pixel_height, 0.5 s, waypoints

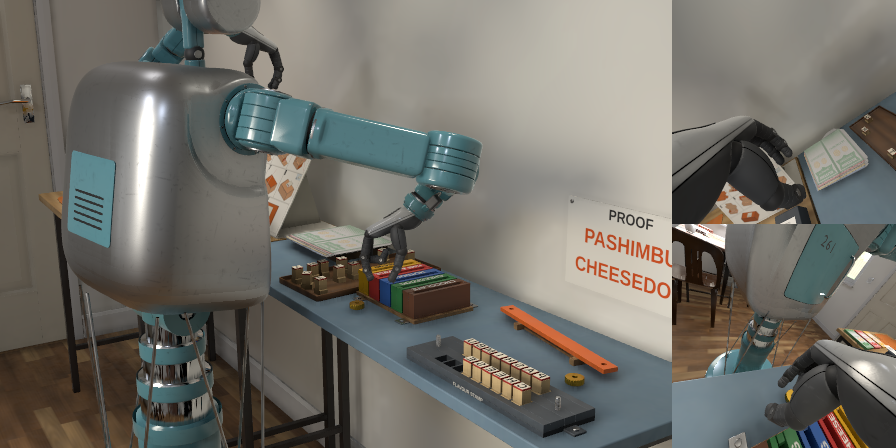R 75 500 1590, -10 96 -25, -95 -2 30, 15, tips 15 26 124, 16 68 126, 7 44 74. L -172 160 2001, 0 100 0, -77 0 -64, 39, tips 15 -19 124, 24 -74 125, 6 -74 125. Base. Camera 589, -1 24 97, 100 3 0

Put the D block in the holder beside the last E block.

R344252087495552501499t500500500i500500500m500500500 L262083429500500500499t500500500i500501500m500500500
